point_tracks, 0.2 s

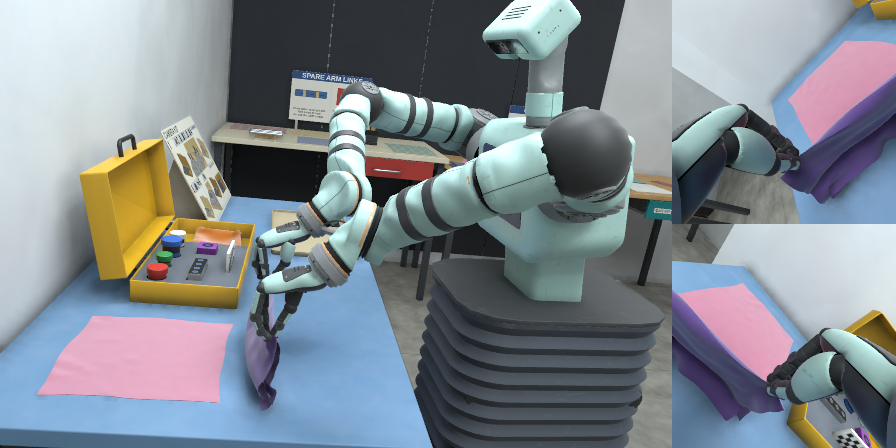R -120 97 978, -26 93 25, -96 -21 -20, 0, tips 13 31 105, 18 39 105, 4 40 106. L -93 151 798, -26 93 25, 96 21 21, 0, tips 12 -34 105, 17 -44 106, 4 -42 106. Base. Camera 488, 11 -96 -28
0: (281.9, 213.8, 0.948)
1: (271.5, 279.8, 0.980)
2: (260.2, 277.7, 0.975)
3: (0.013, 0.031, 0.105)
4: (0.018, 0.039, 0.105)
5: (0.004, 0.040, 0.106)
10: (289.3, 251.8, 0.767)
11: (276.2, 331.0, 0.800)
12: (262.4, 328.6, 0.795)
13: (0.012, -0.034, 0.105)
14: (0.017, -0.044, 0.106)
15: (0.004, -0.042, 0.106)
base: (0.000, 0.000, 0.000)

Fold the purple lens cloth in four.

0: (290.0, 220.5, 0.953)
1: (277.6, 285.7, 0.985)
2: (266.5, 283.3, 0.980)
3: (0.014, 0.049, 0.099)
4: (0.017, 0.031, 0.101)
5: (0.004, 0.034, 0.103)
10: (299.2, 260.2, 0.772)
11: (283.6, 338.3, 0.804)
12: (270.0, 335.7, 0.800)
13: (0.014, -0.052, 0.098)
14: (0.016, -0.033, 0.102)
15: (0.004, -0.037, 0.103)
